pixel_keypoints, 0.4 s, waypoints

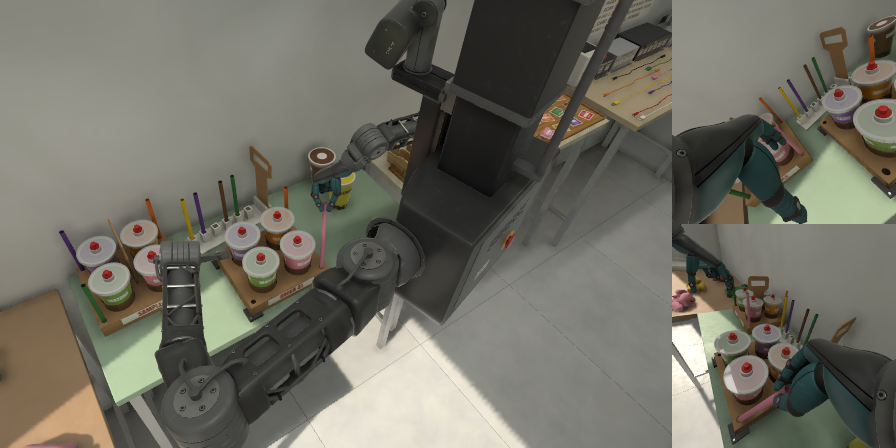R -30 -49 1304, -8 90 43, -96 -18 21, 4, tips 16 36 125, 24 54 125, 7 55 126, -10 43 56. L -349 123 1116, -6 67 74, 48 67 -57, 89, tips 14 5 124, 24 -98 126, 6 -99 125, -10 -40 66. Base. Camera 1151, 6 -67 -74

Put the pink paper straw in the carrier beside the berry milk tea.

R490427470490485485485483483t499508498i500499500m499494497r500500500 L343528500t500500500m500500500r500499499 B500500500
